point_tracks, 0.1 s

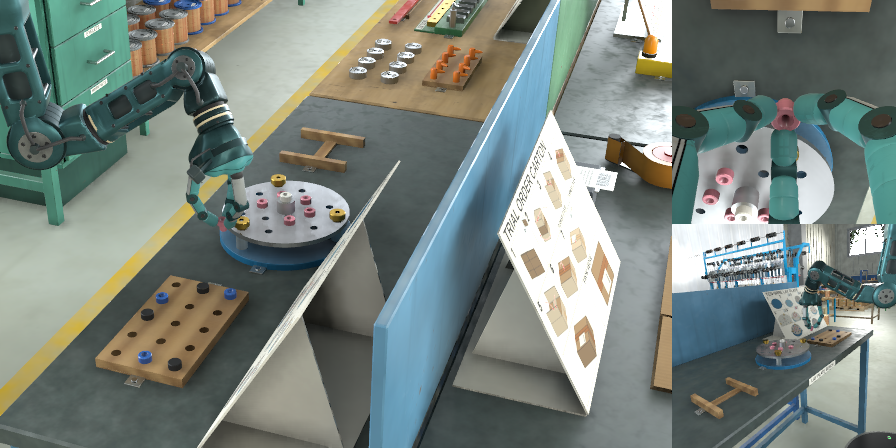R -182 -12 1660, -1 87 50, -67 -38 64, 14, tips 0 -14 152, 14 8 152, -13 8 152. Base. Camera 940, 1 -86 -50
0: (219.6, 148.7, 1.600)
1: (229.0, 219.7, 1.649)
2: (216.4, 211.8, 1.671)
3: (0.000, -0.014, 0.152)
4: (0.014, 0.008, 0.152)
5: (-0.013, 0.008, 0.152)
base: (0.000, 0.000, 0.000)

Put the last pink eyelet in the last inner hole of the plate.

0: (240.0, 137.0, 1.640)
1: (246.5, 204.5, 1.695)
2: (238.4, 200.3, 1.707)
3: (0.000, -0.003, 0.145)
4: (-0.001, 0.000, 0.142)
5: (0.002, -0.001, 0.142)
